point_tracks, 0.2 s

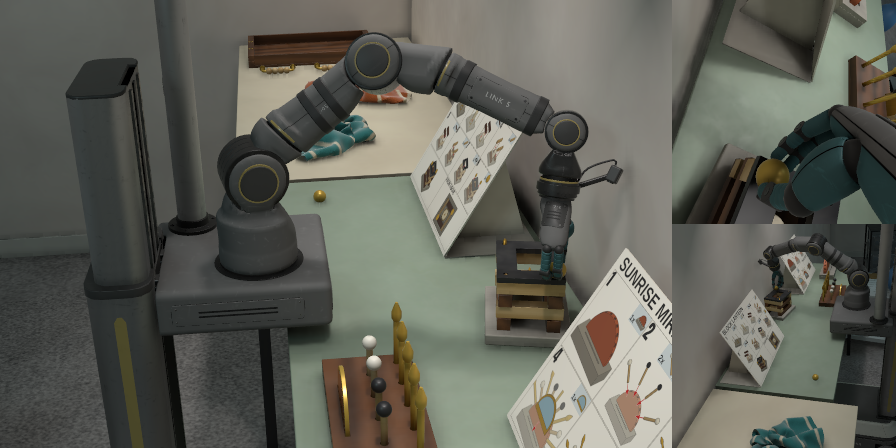R 353 67 1499, 18 71 68, -41 68 -60, 21, tips 12 23 104, 18 56 105, 3 57 104. Base. Camera 836, -3 -91 -42
0: (555.8, 210.6, 1.417)
1: (561.1, 256.2, 1.511)
2: (554.1, 274.4, 1.486)
3: (0.012, 0.023, 0.104)
4: (0.018, 0.056, 0.105)
5: (0.003, 0.057, 0.104)
base: (0.000, 0.000, 0.000)

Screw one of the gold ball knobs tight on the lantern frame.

0: (556.0, 211.1, 1.417)
1: (561.1, 257.9, 1.509)
2: (554.8, 273.5, 1.488)
3: (0.013, 0.023, 0.104)
4: (0.018, 0.055, 0.105)
5: (0.003, 0.056, 0.104)
